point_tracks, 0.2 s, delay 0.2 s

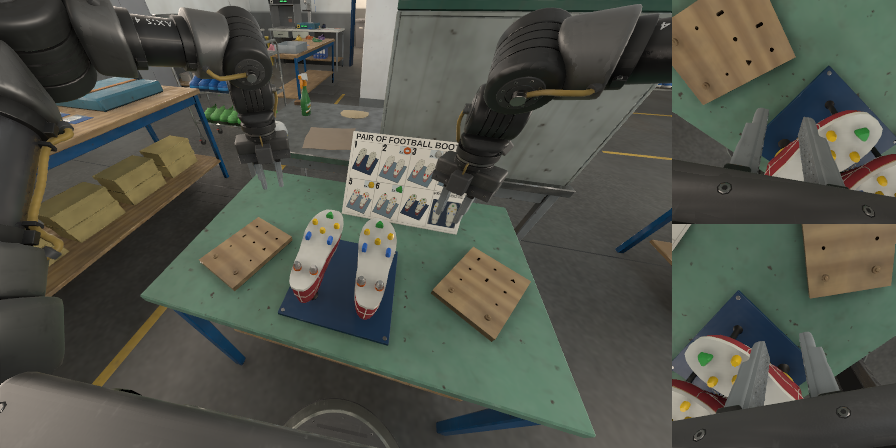R 249 -25 493, 0 71 71, 70 50 -51, 30. L -162 -106 573, 0 71 70, 97 -18 17, 30. Base. Camera 591, 0 -71 -71
0: (471.5, 162.7, 0.408)
1: (437.7, 206.5, 0.505)
2: (459.3, 217.2, 0.480)
10: (260.3, 135.3, 0.488)
11: (281.3, 180.1, 0.577)
12: (261.6, 182.9, 0.569)
base: (0.000, 0.000, 0.000)

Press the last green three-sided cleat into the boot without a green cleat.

done
